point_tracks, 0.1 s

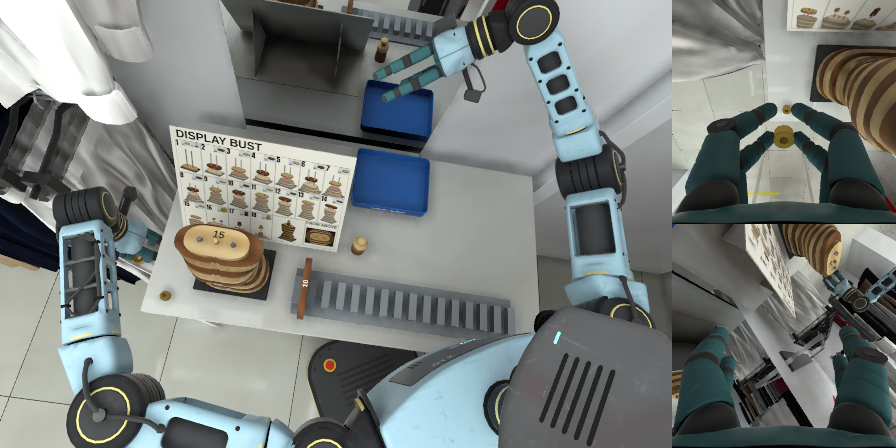R 104 -257 668, -83 23 51, -37 47 -80, 112, tips 19 -66 131, 19 66 131, -19 66 131, -19 -66 131. L -414 53 801, -9 34 94, 99 15 4, 14, tips 18 15 131, 19 -15 131, -19 -17 131, -19 17 132. Base. Camera 1006, 9 -33 -94
0: (461.7, 45.9, 0.606)
1: (402.3, 72.0, 0.721)
2: (384.1, 84.5, 0.615)
3: (0.019, -0.066, 0.131)
4: (0.019, 0.066, 0.131)
5: (-0.019, 0.066, 0.131)
6: (-0.019, -0.066, 0.131)
10: (114.3, 229.7, 0.689)
11: (147.9, 249.1, 0.802)
12: (131.9, 246.7, 0.801)
13: (0.018, 0.015, 0.131)
14: (0.019, -0.015, 0.131)
15: (-0.019, -0.017, 0.131)
16: (-0.019, 0.017, 0.132)
base: (0.000, 0.000, 0.000)

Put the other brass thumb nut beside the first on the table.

0: (461.6, 45.8, 0.607)
1: (402.3, 72.0, 0.721)
2: (384.1, 84.4, 0.616)
10: (131.9, 241.1, 0.759)
11: (160.4, 257.3, 0.872)
12: (145.5, 255.2, 0.870)
14: (0.019, -0.015, 0.132)
15: (-0.019, -0.001, 0.126)
16: (-0.019, 0.001, 0.126)
